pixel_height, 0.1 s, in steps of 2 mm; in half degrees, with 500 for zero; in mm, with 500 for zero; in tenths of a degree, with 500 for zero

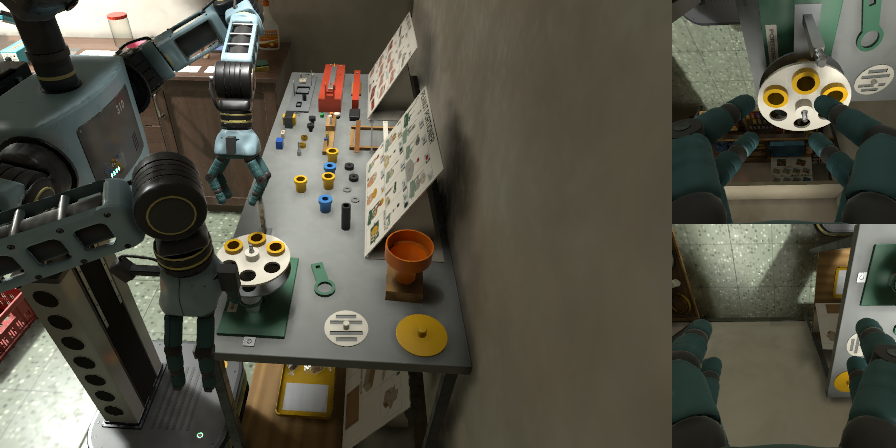R -162 484 360, 0 100 0, 6 0 100, 112, tips 19 -66 131, 19 66 131, -19 66 131, -19 -66 131. L -191 539 736, -3 94 -35, 99 -1 -10, 46, tips 19 32 131, 19 -31 131, -19 -31 131, -19 31 131. Base. Camera 1631, 0 64 77, 100 0 0

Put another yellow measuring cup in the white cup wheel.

R208333574500500500500t500500500i500500500m500500500r500500500 L253177545501491501499t500499500i500499500m500500500r500500500 B500500500
